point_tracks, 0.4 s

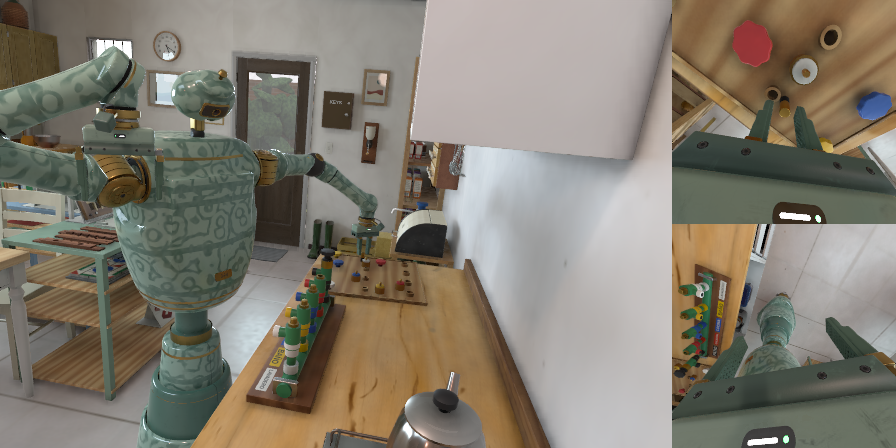R -395 -57 770, -8 96 26, -90 4 -43, 110. L 117 119 1778, -8 96 26, -89 5 -45, 30. Base. Camera 619, 8 -96 -26
0: (118.8, 126.2, 0.740)
1: (160.1, 192.0, 0.799)
2: (81.4, 192.5, 0.742)
10: (365.1, 223.7, 1.747)
11: (357.2, 251.1, 1.766)
12: (367.3, 250.2, 1.789)
base: (0.000, 0.000, 0.000)

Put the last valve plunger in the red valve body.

0: (118.9, 126.3, 0.739)
1: (160.2, 192.1, 0.799)
2: (81.5, 192.6, 0.742)
10: (365.1, 222.5, 1.745)
11: (360.3, 249.6, 1.772)
12: (364.4, 249.3, 1.781)
